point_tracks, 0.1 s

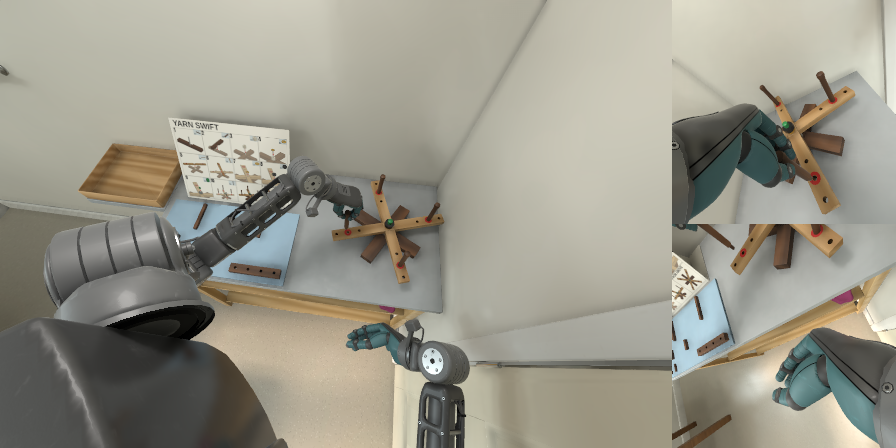R 41 289 646, -94 26 24, 22 -11 97, 10, tips 15 34 125, 21 59 125, 4 59 125, -12 60 122. L 34 -26 791, -1 45 89, -99 13 -7, 6, tips 15 -35 124, 24 -54 125, 6 -58 125, -10 -43 56. Base. Head 61 62. Camera 878, 0 -47 -88
0: (400.0, 332.2, 0.617)
1: (350.7, 343.2, 0.632)
2: (352.6, 336.6, 0.661)
3: (0.015, 0.034, 0.125)
4: (0.021, 0.059, 0.125)
5: (0.004, 0.059, 0.125)
6: (-0.012, 0.060, 0.122)
10: (348.3, 192.3, 0.684)
11: (342.1, 214.8, 0.790)
12: (350.5, 213.8, 0.792)
13: (0.015, -0.035, 0.124)
14: (0.024, -0.054, 0.125)
15: (0.006, -0.058, 0.125)
16: (-0.010, -0.043, 0.056)
base: (0.000, 0.000, 0.000)
head: (1.057, 1.081)

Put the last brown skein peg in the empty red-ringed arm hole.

0: (399.8, 332.3, 0.618)
1: (350.5, 343.4, 0.632)
2: (352.4, 336.8, 0.661)
3: (0.015, 0.034, 0.124)
4: (0.021, 0.060, 0.125)
6: (-0.013, 0.060, 0.122)
10: (350.5, 193.0, 0.687)
11: (344.9, 215.1, 0.794)
12: (351.4, 214.2, 0.795)
13: (0.017, -0.049, 0.119)
14: (0.022, -0.049, 0.123)
15: (0.006, -0.051, 0.121)
head: (1.056, 1.081)
